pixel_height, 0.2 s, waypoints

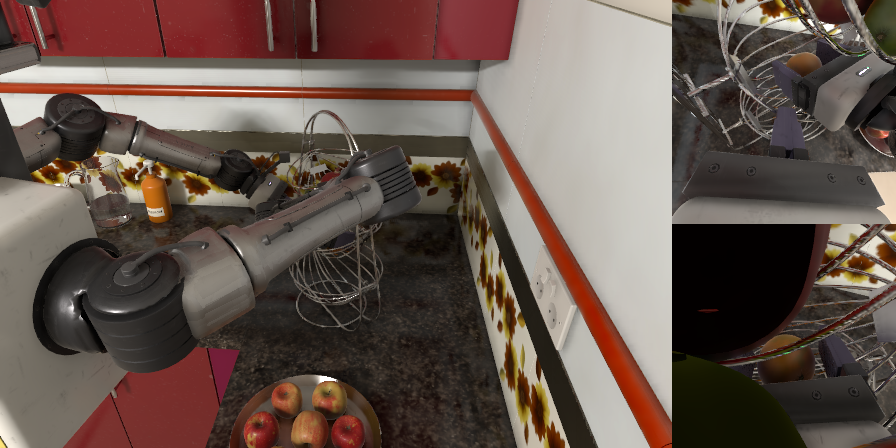R -1 576 900, 78 42 46, 50 0 -86, 78. L -102 554 945, 80 57 -16, -20 0 -98, 0. Base. Camera 796, -1 53 85, 100 1 0

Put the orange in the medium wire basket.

R322225245506500489500 L294212243501500502501 B500500500
